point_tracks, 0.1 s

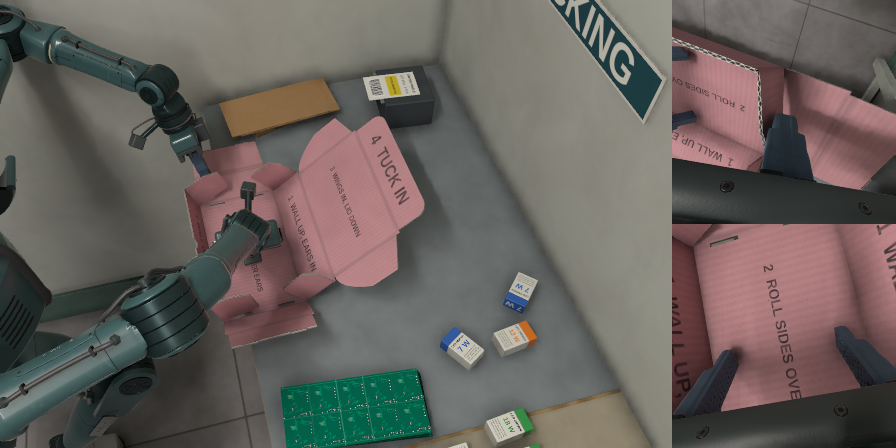R -169 42 1293, -12 14 98, 96 -22 15, 94. L -262 -99 1344, 30 73 61, -26 -55 79, 0. Base. Camera 1821, -1 -61 -80
0: (247.0, 237.2, 1.175)
1: (218.1, 251.1, 1.284)
2: (276.3, 237.9, 1.302)
10: (178.2, 124.6, 1.271)
11: (204.2, 171.3, 1.352)
12: (205.2, 176.2, 1.336)
base: (0.000, 0.000, 0.000)

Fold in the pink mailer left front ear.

0: (246.0, 240.7, 1.186)
1: (218.6, 254.9, 1.296)
2: (276.2, 241.1, 1.312)
10: (188.3, 132.9, 1.253)
11: (209.7, 179.7, 1.337)
12: (210.9, 185.1, 1.322)
